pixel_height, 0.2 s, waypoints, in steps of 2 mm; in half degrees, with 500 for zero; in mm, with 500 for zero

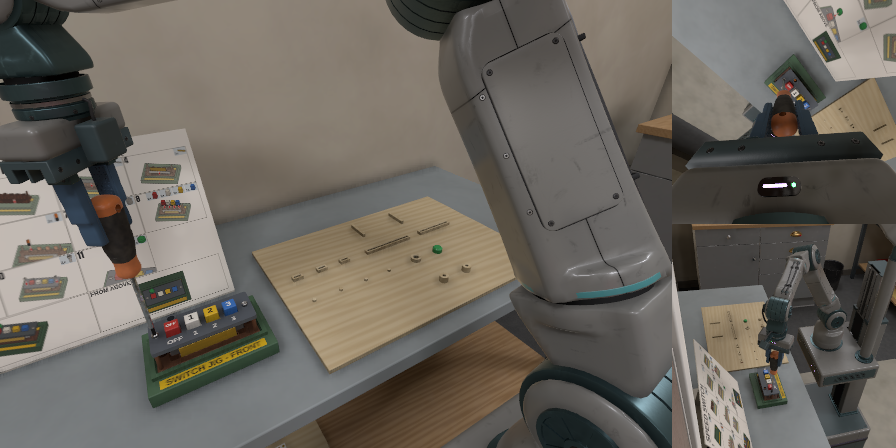R -260 186 343, 2 100 0, 12 0 99, 31. Camera 1270, -2 49 87, 100 4 0

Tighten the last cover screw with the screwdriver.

R109228539499554499490
